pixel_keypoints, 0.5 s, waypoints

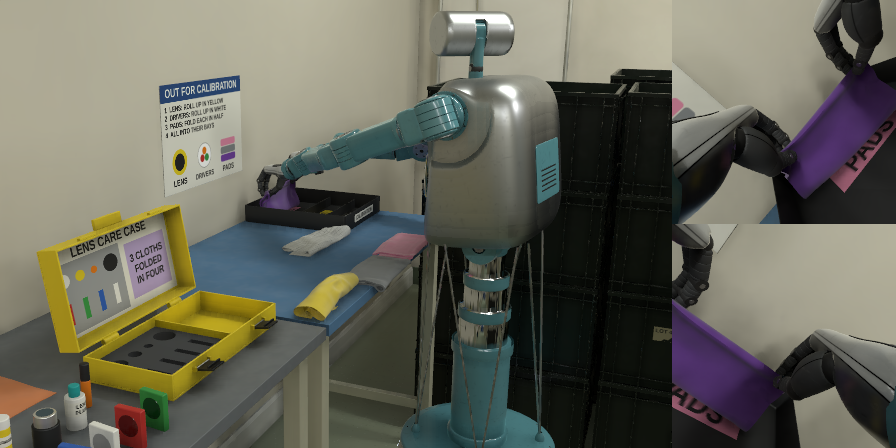R -152 -151 2651, -39 81 44, -79 -54 30, 0, tips 14 43 123, 18 57 125, 3 55 124. L -220 -97 2503, -35 80 50, 70 57 -43, 0, tips 19 -43 122, 21 -59 125, 4 -56 124. Base. Camera 1462, 1 -97 -26

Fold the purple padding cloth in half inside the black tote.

R470394501461443500456438500t505521490i502481492m501493496 L444413501436463500432459500t500480490i499517493m500506497 B500500500
